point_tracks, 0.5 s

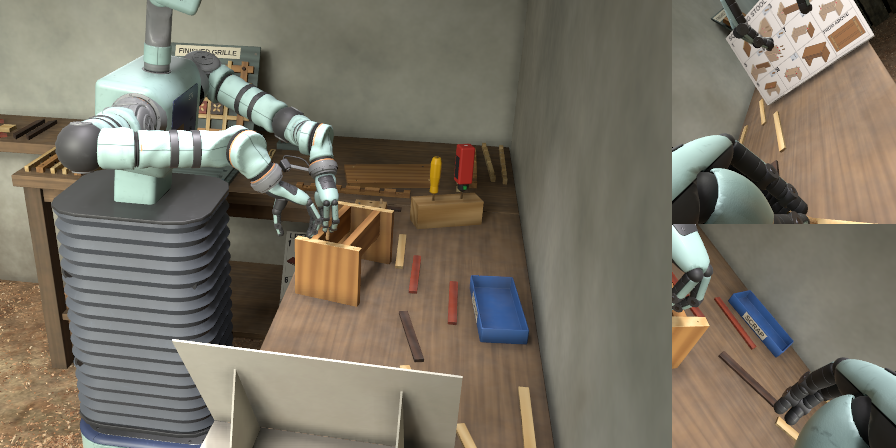R -81 14 1532, -1 91 42, 100 0 2, 44, tips 13 11 104, 17 67 106, 4 68 105. L -21 7 1715, 0 94 35, -36 -32 87, 0, tips 13 -32 104, 17 -41 105, 4 -46 105. Base. Camera 893, 2 -91 -41
0: (293.8, 173.5, 1.482)
1: (278.3, 229.9, 1.531)
2: (310.7, 230.1, 1.532)
3: (0.013, 0.011, 0.104)
4: (0.017, 0.067, 0.106)
5: (0.004, 0.068, 0.105)
10: (325.4, 174.5, 1.673)
11: (324.2, 224.7, 1.723)
12: (327.4, 227.7, 1.706)
13: (0.013, -0.032, 0.104)
14: (0.017, -0.041, 0.105)
15: (0.004, -0.046, 0.105)
base: (0.000, 0.000, 0.000)

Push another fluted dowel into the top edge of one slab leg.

0: (294.1, 173.2, 1.482)
1: (278.5, 229.6, 1.532)
2: (311.0, 229.8, 1.533)
10: (325.5, 176.8, 1.677)
11: (324.3, 227.0, 1.727)
12: (327.5, 229.9, 1.709)
13: (0.013, -0.035, 0.103)
14: (0.017, -0.039, 0.104)
15: (0.003, -0.043, 0.103)
